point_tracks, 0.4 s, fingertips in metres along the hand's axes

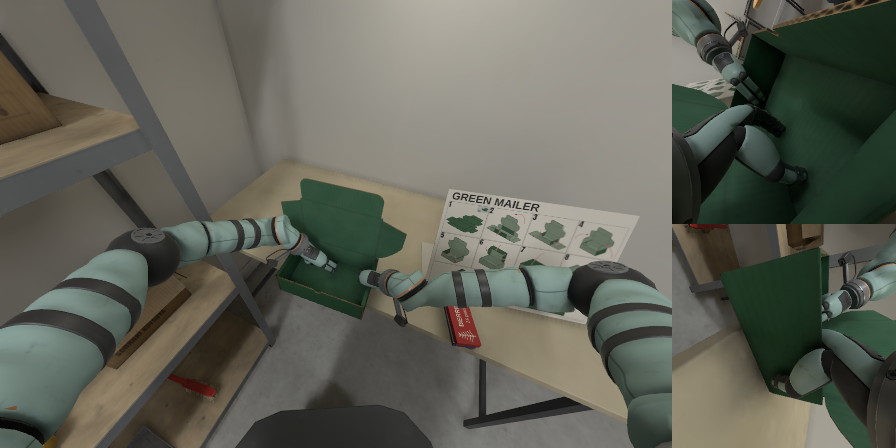R 103 166 672, 19 21 96, -93 -27 24, 3, tips 9 28 103, 21 43 104, 6 44 105. L -46 138 714, 12 48 87, -92 -27 28, 58, tips 11 -5 104, 15 -77 104, 3 -75 105. Base. Head -3 39. Camera 614, 1 -71 -70
0: (367.6, 279.4, 0.557)
1: (373.3, 279.5, 0.669)
2: (365.7, 277.0, 0.675)
3 thumb: (0.009, 0.028, 0.103)
4 index: (0.021, 0.043, 0.104)
5 middle: (0.006, 0.044, 0.105)
10: (312.5, 252.6, 0.609)
11: (309.5, 262.3, 0.725)
12: (331.7, 270.1, 0.703)
13 thumb: (0.011, -0.005, 0.104)
14 index: (0.015, -0.077, 0.104)
15 middle: (0.003, -0.075, 0.105)
base: (0.000, 0.000, 0.000)
head: (-0.049, 0.679)

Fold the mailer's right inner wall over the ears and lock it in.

0: (367.7, 282.5, 0.568)
1: (372.8, 281.7, 0.681)
2: (366.4, 279.5, 0.686)
3 thumb: (0.014, 0.036, 0.101)
4 index: (0.017, 0.040, 0.103)
5 middle: (0.003, 0.039, 0.103)
10: (312.8, 254.0, 0.616)
11: (309.4, 263.3, 0.731)
12: (331.4, 271.3, 0.710)
13 thumb: (0.013, -0.005, 0.104)
14 index: (0.018, -0.075, 0.105)
15 middle: (0.003, -0.076, 0.105)
